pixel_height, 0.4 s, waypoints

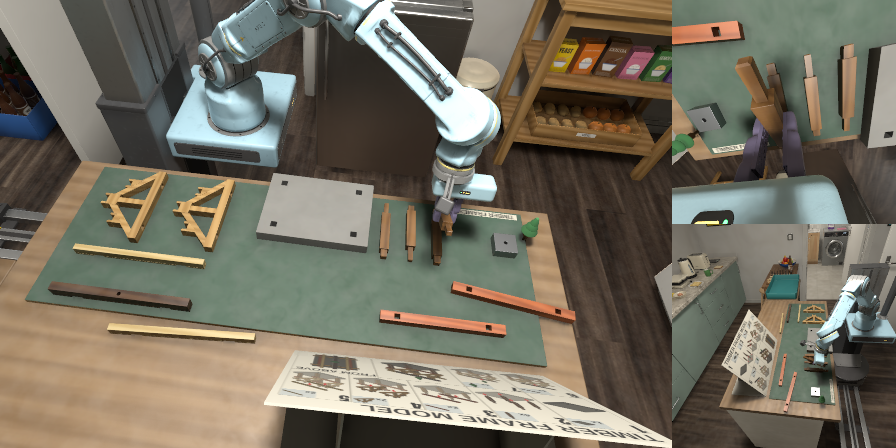R 221 628 493, -3 97 -24, -99 0 12, 17. Camera 727, 3 80 60, 100 -4 0

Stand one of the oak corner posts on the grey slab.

R407206121450501506484
